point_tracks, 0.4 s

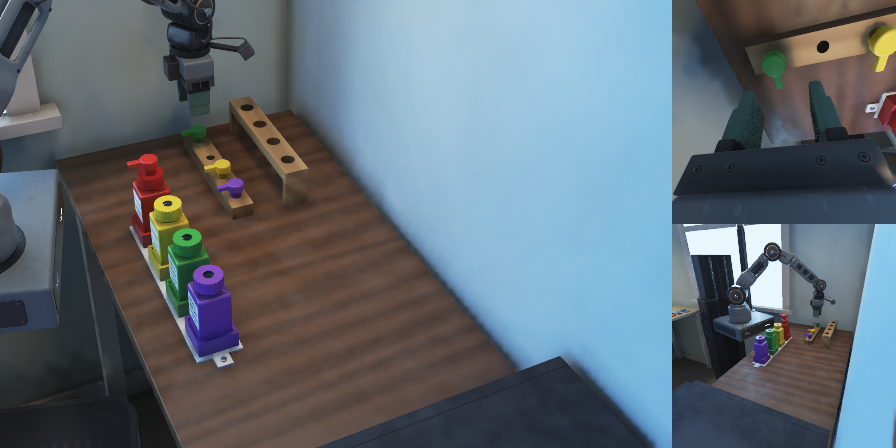R -262 -227 1640, -4 79 61, 43 57 -70, 48. Base. Camera 1728, 5 -79 -62
0: (189.2, 40.4, 1.567)
1: (187.2, 91.3, 1.664)
2: (198.8, 108.8, 1.616)
base: (0.000, 0.000, 0.000)

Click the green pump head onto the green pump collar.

0: (192.6, 56.1, 1.598)
1: (190.8, 104.9, 1.696)
2: (202.3, 122.6, 1.649)
